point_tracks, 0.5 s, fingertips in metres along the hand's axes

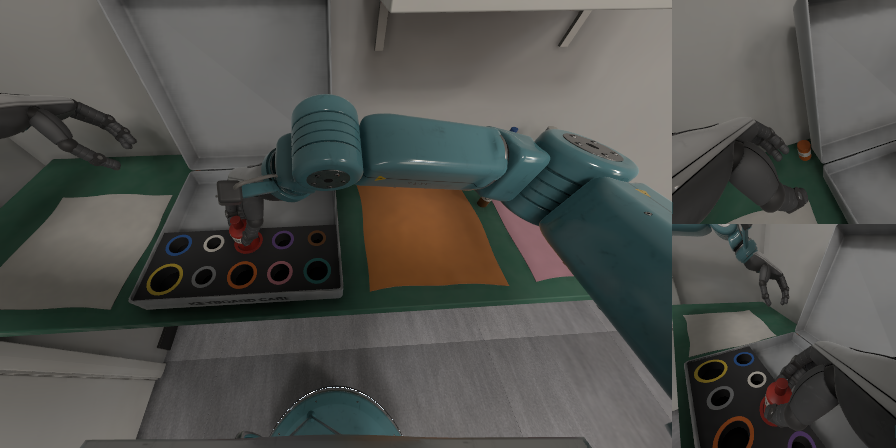R -154 6 363, -38 75 54, -57 -65 50, 29, tips 15 23 124, 21 67 125, 4 68 125. L -395 -133 407, 49 44 75, 17 80 -58, 53, tips 15 -13 124, 21 -81 125, 4 -81 126. Base. Camera 373, 0 -59 -81
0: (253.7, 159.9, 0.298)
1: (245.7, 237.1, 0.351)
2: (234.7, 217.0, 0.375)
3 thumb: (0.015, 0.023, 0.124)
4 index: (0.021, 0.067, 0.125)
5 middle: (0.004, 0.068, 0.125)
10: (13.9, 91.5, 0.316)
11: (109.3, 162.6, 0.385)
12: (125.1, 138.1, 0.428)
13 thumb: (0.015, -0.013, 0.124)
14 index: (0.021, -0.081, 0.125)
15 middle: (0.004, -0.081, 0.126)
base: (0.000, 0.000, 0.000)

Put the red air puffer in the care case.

0: (256.2, 166.8, 0.308)
1: (246.3, 237.8, 0.364)
2: (238.7, 223.9, 0.381)
3 thumb: (0.016, 0.034, 0.122)
4 index: (0.021, 0.061, 0.124)
5 middle: (0.004, 0.064, 0.124)
10: (14.0, 91.5, 0.316)
11: (109.3, 162.7, 0.385)
12: (125.2, 138.0, 0.428)
14 index: (0.021, -0.082, 0.125)
